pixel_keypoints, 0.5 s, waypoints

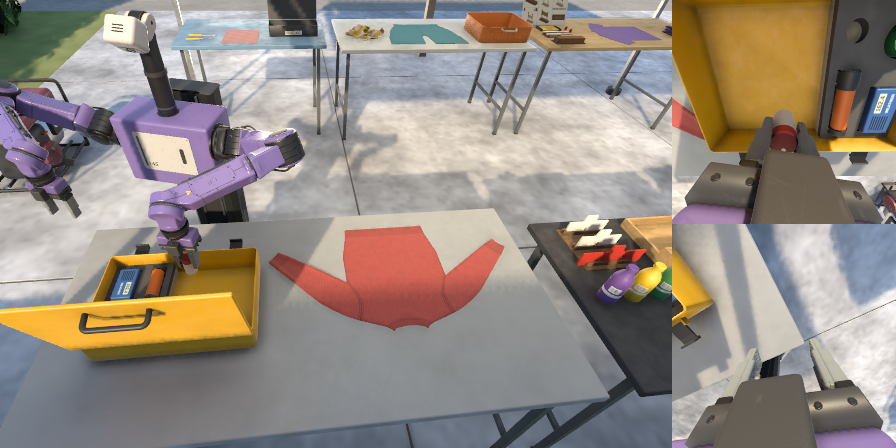R -851 -40 1160, -3 71 70, -98 -15 11, 70. L -417 108 1049, -3 71 70, -100 -8 5, 33. Base. Camera 999, 3 -71 -70

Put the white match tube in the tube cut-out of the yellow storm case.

R210434500 L280571410289614414307612420 B500500500
